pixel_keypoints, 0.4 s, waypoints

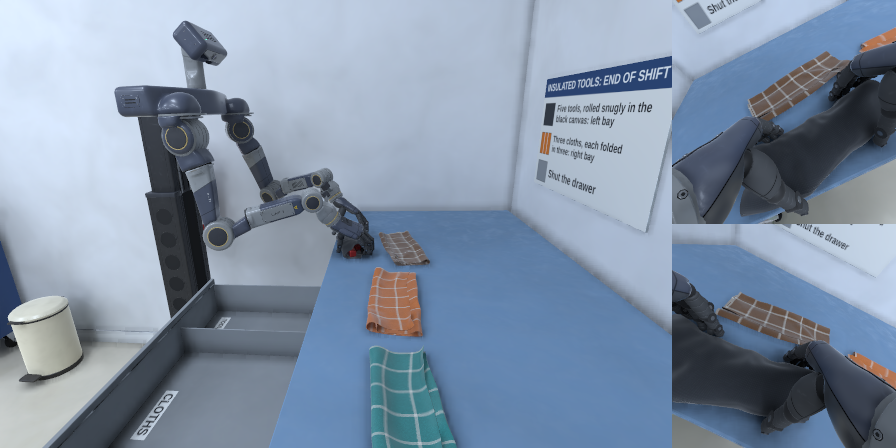R 63 84 1216, 12 84 53, 99 -6 -13, 93, tips 15 -7 125, 21 101 126, 4 101 125, -13 102 122, -27 100 105. L 52 33 1350, -3 100 5, -99 -3 10, 96, tips 15 12 123, 21 -106 124, 4 -106 125, -13 -106 122, -28 -104 102. Base. Camera 1282, -4 -95 -30

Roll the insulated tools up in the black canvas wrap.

R514491500502536499532534501t500500500i500500500m500500500r500500500l500502500 L510467502497515503527513501t500500500i500500500m500499500r500500500l500500500 B500500500
